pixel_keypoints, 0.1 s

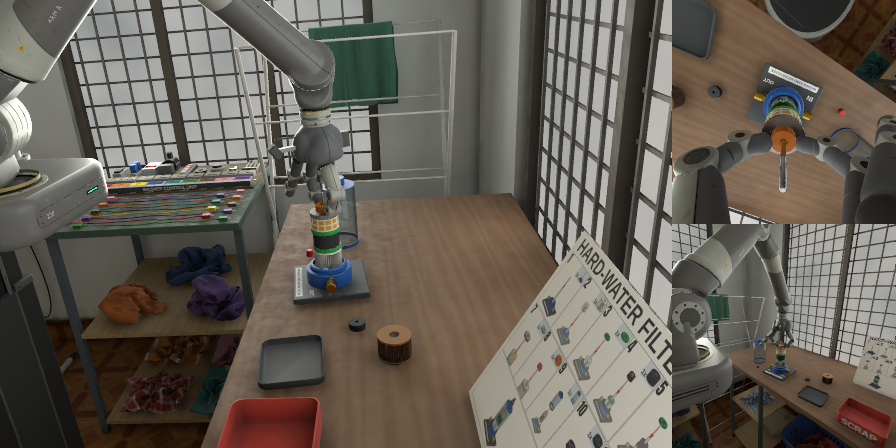R -24 -31 1188, 8 92 38, -40 -32 86, 26, tips 0 -26 157, 30 120 161, 0 23 160, -30 120 161. Base. Camera 1437, -8 -92 -38

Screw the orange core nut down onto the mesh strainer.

R482390500486480505488472495t500507497i500492506m500487494r500492506 B500500500
